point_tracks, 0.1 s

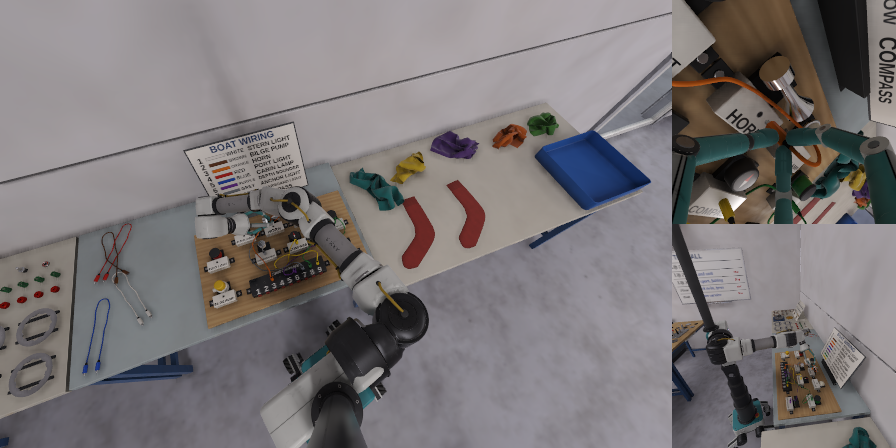R -282 -9 1156, 48 -7 87, 52 -78 -35, 7, tips 0 -12 199, 9 4 199, -7 3 199. Base. Camera 1099, 0 -46 -89
0: (247.2, 222.8, 1.051)
1: (267.4, 223.3, 1.161)
2: (270.2, 218.4, 1.151)
3: (0.000, -0.012, 0.199)
4: (0.009, 0.004, 0.199)
5: (-0.007, 0.003, 0.199)
base: (0.000, 0.000, 0.000)

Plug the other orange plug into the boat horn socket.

0: (247.5, 223.4, 1.056)
1: (268.0, 223.3, 1.164)
2: (270.1, 219.7, 1.157)
4: (0.001, 0.003, 0.197)
5: (0.001, 0.002, 0.196)
